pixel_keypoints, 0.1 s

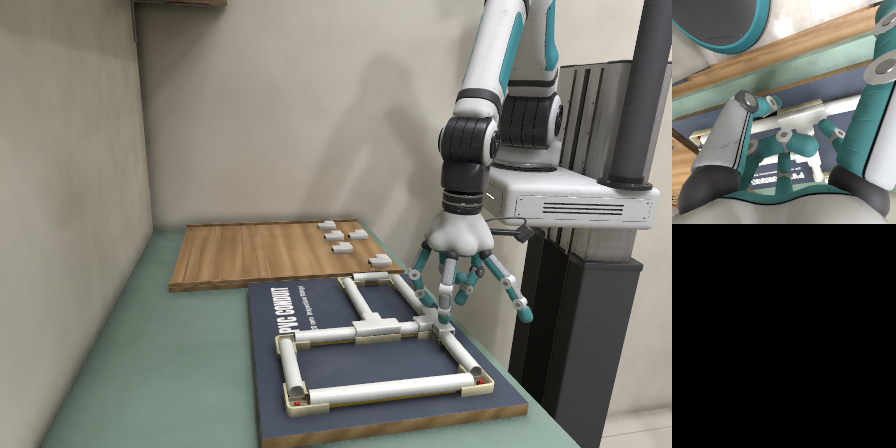R 187 122 739, -3 96 28, -86 12 -50, 59, tips 0 -19 147, 111 -36 130, 33 47 147, -21 30 146, 20 6 93. Base. Camera 387, 3 -96 -28

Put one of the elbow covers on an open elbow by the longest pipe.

R616490518626587523592604511t500500500i501500499m500500500r500500500l500500500
